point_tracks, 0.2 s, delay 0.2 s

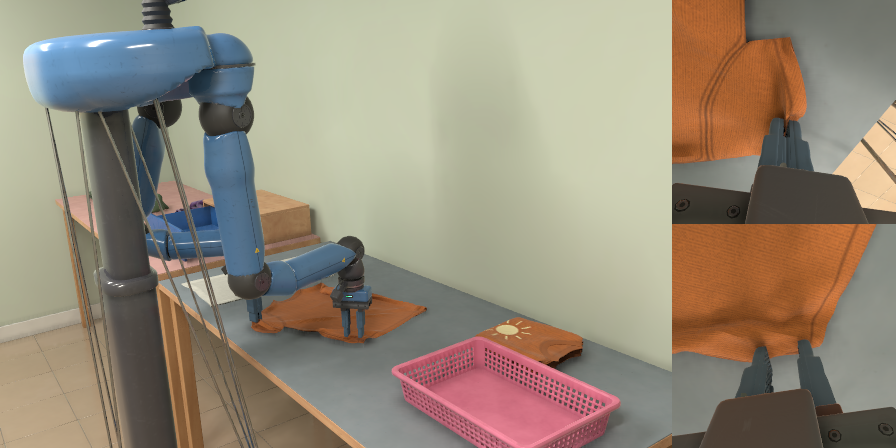R 48 283 1772, 6 97 25, 96 2 -28, 27. L -228 262 1899, 6 96 26, -67 23 -71, 3. Base. Camera 759, -6 -97 -25
0: (350.8, 287.5, 1.742)
1: (344.5, 329.8, 1.778)
2: (361.7, 330.9, 1.765)
10: (250.8, 275.5, 1.868)
11: (251.4, 316.9, 1.891)
12: (257.6, 314.2, 1.907)
base: (0.000, 0.000, 0.000)

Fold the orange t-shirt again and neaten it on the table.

0: (350.4, 291.6, 1.743)
1: (345.2, 333.5, 1.781)
2: (360.9, 335.0, 1.766)
10: (250.7, 275.5, 1.868)
11: (251.1, 317.1, 1.890)
12: (257.9, 314.1, 1.908)
